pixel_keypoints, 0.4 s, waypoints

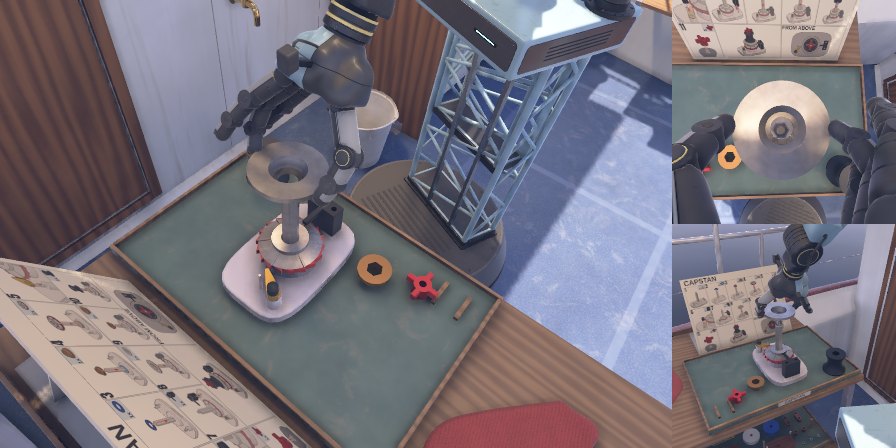R -62 -80 629, -41 80 44, -74 -58 35, 102, tips 0 -65 176, 30 96 176, 0 60 178, -30 101 174. Camera 699, 7 -61 -79

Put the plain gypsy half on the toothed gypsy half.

R486353588482494596429432581t500524499i500500500m500465496r500506496
